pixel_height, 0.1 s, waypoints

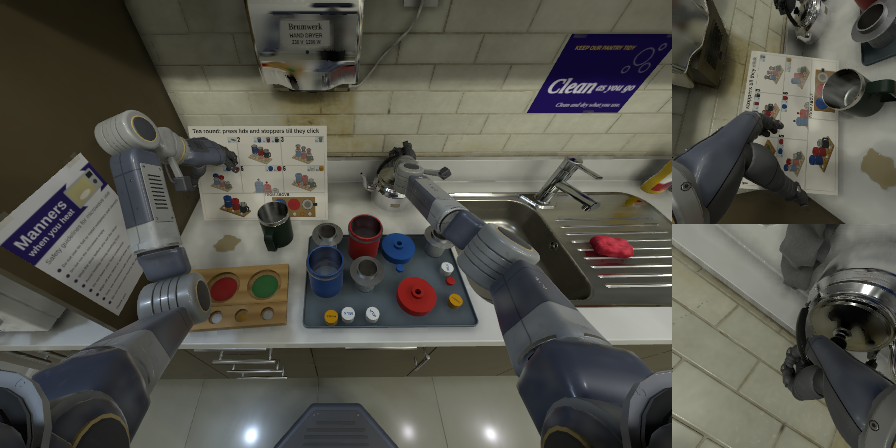R 235 447 752, 10 -38 92, 9 93 37, 0, tips 10 61 109, 19 38 94, 4 42 66, -9 37 59, -15 31 68. L -319 421 530, -29 91 31, -74 0 -68, 96, tips 15 12 123, 21 -106 124, 4 -106 125, -13 -107 122, -28 -104 102. Base. Head 0 49. Camera 650, 0 75 66, 100 0 0

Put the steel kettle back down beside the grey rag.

R407140201500500501501t488468512i502510511m501502511r499500510l500503510 L213176229500500500500 B501500499 E500499
